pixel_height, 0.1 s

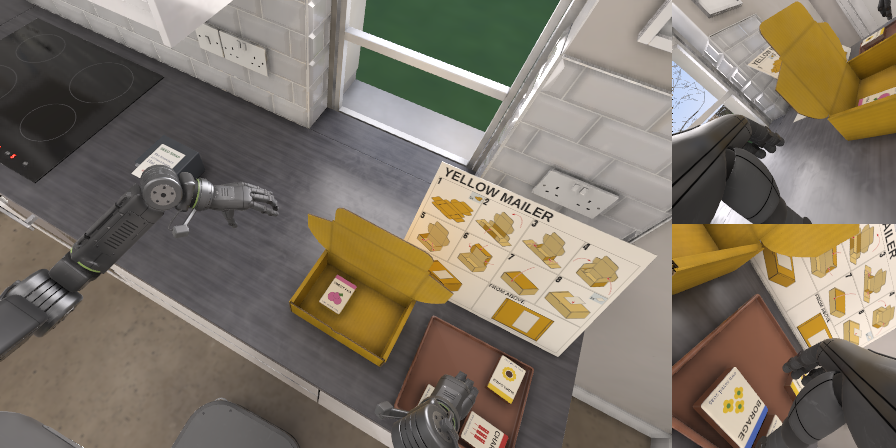R 250 764 50, 29 94 -19, 56 0 83, 80, tips 13 -7 104, 17 85 105, 3 86 106, -11 85 102, -23 84 87. L -143 709 414, 34 94 7, -92 34 -18, 81, tips 13 10 103, 18 -88 105, 4 -89 105, -10 -90 102, -24 -88 85. Base. Camera 844, 5 87 49, 100 -5 0

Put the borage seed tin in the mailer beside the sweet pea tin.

R439404042501501501481t500512501i500490500m500490500r501489500l500486505 L253217135t500500500i500499499m500500499r500500500l500500500 B500500500
